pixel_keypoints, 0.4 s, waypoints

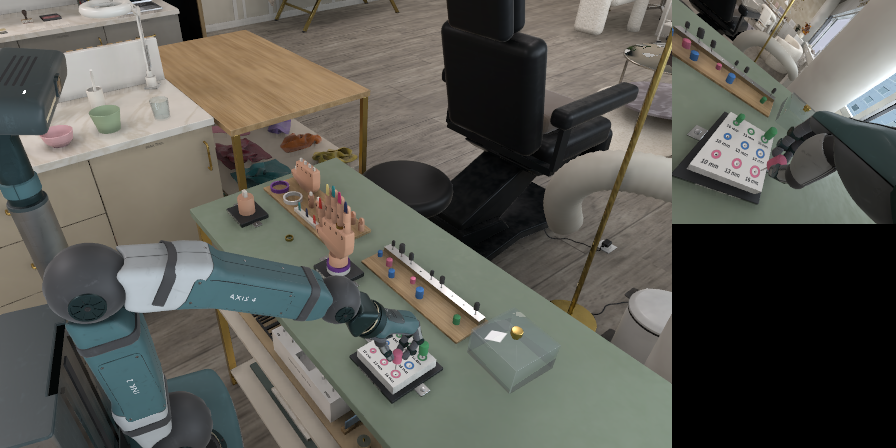R 116 245 964, 7 80 60, 93 -27 25, 10, tips 15 34 124, 24 58 125, 6 60 125. Camera 870, -1 -81 -59

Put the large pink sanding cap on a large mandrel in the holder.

R557630519555699515563693513t501515495i498493497m500494497
